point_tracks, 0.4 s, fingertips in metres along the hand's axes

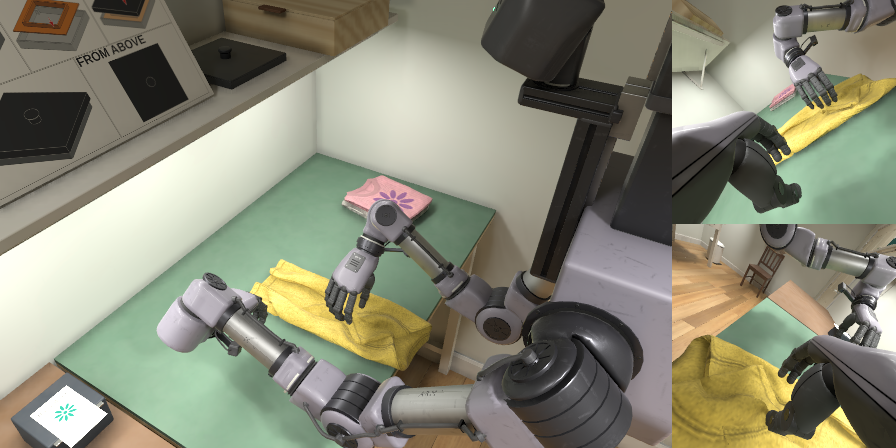R 41 194 1199, -7 84 54, -60 40 -70, 46, tips 15 16 124, 23 77 125, 5 78 125, -13 77 122, -34 77 110. L -173 216 1099, 11 61 78, -43 74 -52, 39, tips 15 -20 124, 23 -74 125, 5 -74 125, -13 -74 122, -34 -75 109. Base. Camera 938, 1 -79 -61
0: (358.6, 267.0, 1.134)
1: (361.7, 302.1, 1.222)
2: (344.8, 317.1, 1.176)
3 thumb: (0.015, 0.016, 0.124)
4 index: (0.023, 0.077, 0.125)
5 middle: (0.005, 0.078, 0.125)
6 ring: (-0.013, 0.077, 0.122)
7 little: (-0.034, 0.077, 0.110)
10: (235.8, 298.8, 1.005)
11: (243.3, 340.4, 1.083)
12: (258.1, 316.1, 1.114)
13 thumb: (0.015, -0.020, 0.124)
14 index: (0.023, -0.074, 0.125)
15 middle: (0.005, -0.074, 0.125)
16 ring: (-0.013, -0.074, 0.122)
17 little: (-0.034, -0.075, 0.109)
base: (0.000, 0.000, 0.000)

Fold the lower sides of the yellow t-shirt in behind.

0: (356.0, 244.9, 1.163)
1: (358.0, 282.0, 1.247)
2: (343.4, 294.6, 1.203)
3 thumb: (0.015, 0.023, 0.124)
4 index: (0.023, 0.074, 0.125)
5 middle: (0.005, 0.076, 0.125)
6 ring: (-0.013, 0.075, 0.122)
7 little: (-0.035, 0.077, 0.110)
10: (235.8, 298.7, 1.005)
11: (243.3, 340.3, 1.084)
12: (258.1, 316.0, 1.114)
13 thumb: (0.015, -0.019, 0.124)
14 index: (0.023, -0.074, 0.126)
